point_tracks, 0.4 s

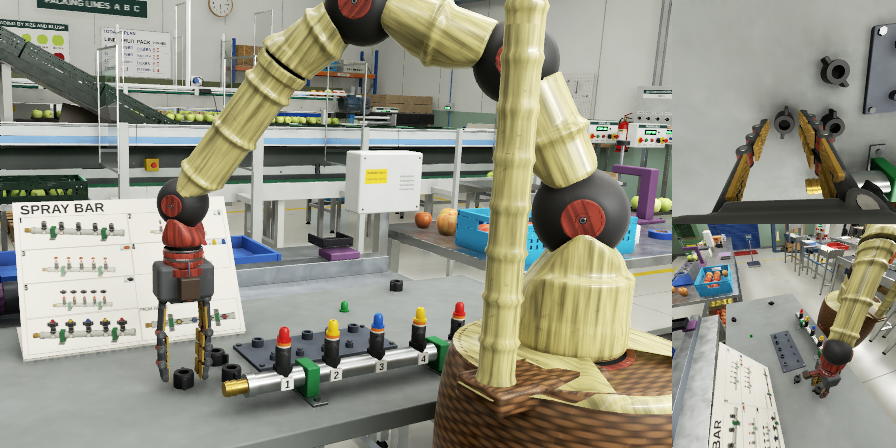R -256 238 1153, -4 98 18, 90 -5 44, 48. Base. Camera 1337, 4 -98 -18
0: (182.3, 296.0, 1.131)
1: (162.1, 367.8, 1.138)
2: (202.3, 362.2, 1.168)
base: (0.000, 0.000, 0.000)

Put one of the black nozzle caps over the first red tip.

0: (182.1, 300.9, 1.134)
1: (174.0, 370.9, 1.149)
2: (190.5, 368.5, 1.161)
